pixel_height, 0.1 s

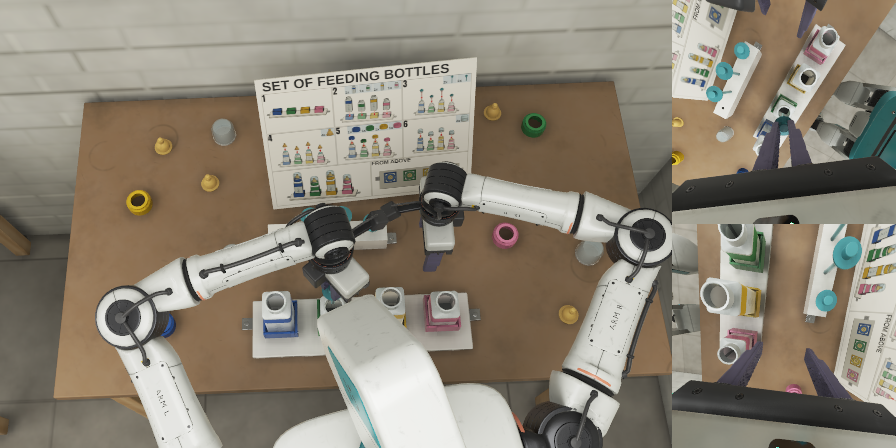R 154 1319 498, 0 100 0, -4 0 100, 78. L -24 1226 385, 0 100 0, 65 0 -76, 16. Base. Camera 1446, -1 93 38, 100 1 0

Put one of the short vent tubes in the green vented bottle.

R427244126 L332293187500500500493 B500500500
